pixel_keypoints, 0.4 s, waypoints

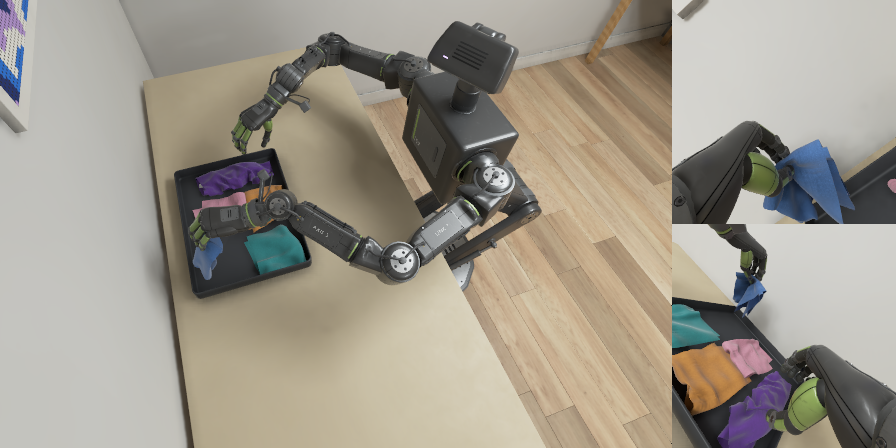R -244 -232 1211, -26 68 68, -71 35 -62, 58, tips 15 12 124, 21 84 126, 4 85 125, -12 85 121, -27 83 111. L -323 27 988, -58 52 62, 79 17 60, 1, tips 16 -40 122, 22 -55 125, 4 -56 125, -13 -50 122, -27 -53 110. Base. Camera 1835, 0 -52 -85

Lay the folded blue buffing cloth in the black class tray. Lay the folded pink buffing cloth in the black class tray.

R431319512432369506415376508t500500500i500499500m500498500r500498500l499502499 L373483509354522503349521507t501489496i499508497m500504498r500500500l500499500 B500500500
